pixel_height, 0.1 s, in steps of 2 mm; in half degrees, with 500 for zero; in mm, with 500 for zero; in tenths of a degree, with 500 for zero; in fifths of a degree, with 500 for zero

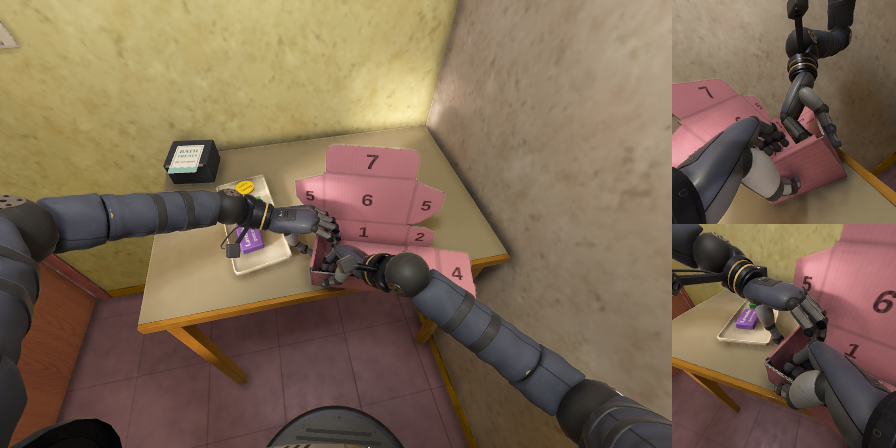R -23 603 310, -55 82 -15, -21 4 98, 0, tips 16 41 123, 21 56 125, 4 53 125, -13 48 121, -27 51 109. L -30 583 380, 51 86 -6, -86 51 -1, 48, tips 15 -14 124, 21 -77 126, 4 -77 125, -13 -77 122, -27 -79 109. Base. Head 3 52. Camera 1442, 0 79 61, 100 0 0

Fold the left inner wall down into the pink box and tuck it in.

R324278419499500500501t501527487i500487494m501490495r500498500l500500500 L322245433496496483501t500500500i500498500m500497500r500497500l500498500 B500500500
